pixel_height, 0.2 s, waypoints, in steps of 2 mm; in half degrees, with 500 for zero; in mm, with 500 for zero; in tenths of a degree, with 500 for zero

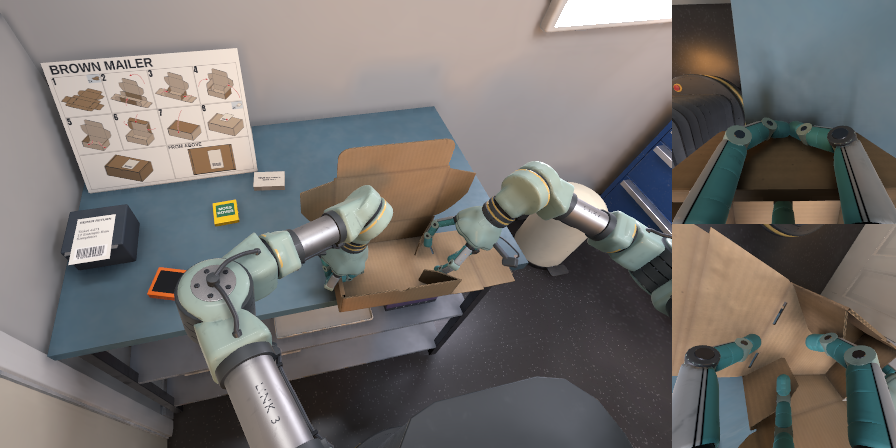R 261 696 427, -46 89 -8, -87 -46 -16, 59, tips 0 -38 147, 32 18 147, -33 18 147. L 27 733 384, -19 98 -2, -65 -11 75, 6, tips 0 13 144, 7 3 141, -9 -7 139. Base. Camera 1544, 4 81 59, 100 -4 0

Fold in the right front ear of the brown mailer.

R438253440500500500501t500500500i500502500m500501500 L332281401498500503497t500483490i480504487m517511491 B500500500
